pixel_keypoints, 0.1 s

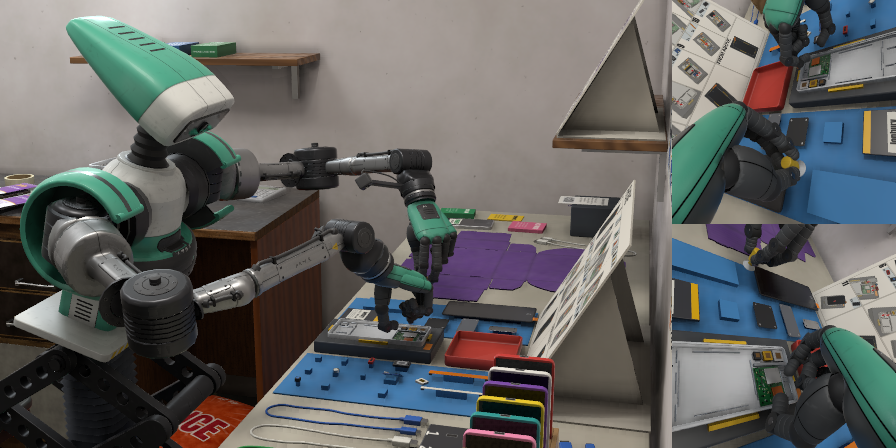R 113 173 1591, 10 95 30, 79 -26 55, 10, tips 18 29 106, 18 65 108, 6 44 74, -10 40 65, -21 40 58. L 161 97 1757, 1 97 25, -30 -23 92, 5, tips 16 -36 125, 24 -56 126, 6 -56 125, -10 -43 56, -22 -41 51. Base. Camera 614, -2 -97 -25

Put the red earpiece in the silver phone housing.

R555556495555662496568655492t500499500i499499500m500500500r500500500l500499501 L587483500585575499588579501t503488496i498508498m500505497r500500500l501501501 B500500500
